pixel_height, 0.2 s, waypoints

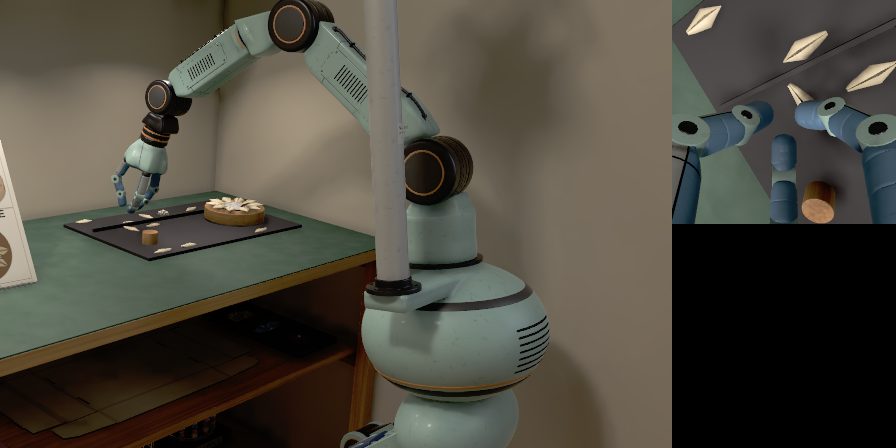R -411 451 1738, -31 95 5, 94 31 -14, 18, tips 0 -17 147, 15 9 146, -15 9 147. Base. Camera 518, 2 25 97, 100 -9 0

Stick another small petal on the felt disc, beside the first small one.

R130215040500500500501t500500500i500500500m500500500 B500500500
